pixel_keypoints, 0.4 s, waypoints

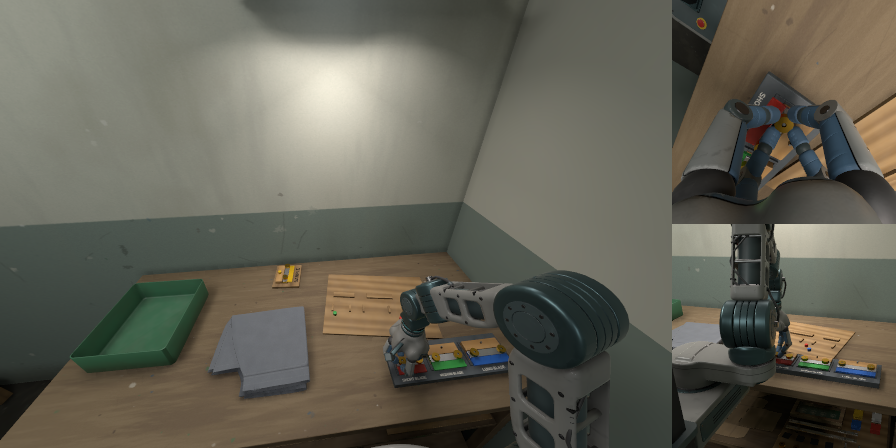R 204 415 687, 0 85 52, 5 -52 85, 21, tips 0 -20 157, 20 0 158, 0 20 158, -20 0 158. Base. Camera 770, 0 -85 -52

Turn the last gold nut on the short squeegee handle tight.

R572666502564705516567696487t500522489i470500481m500469481r530500480 B500500500
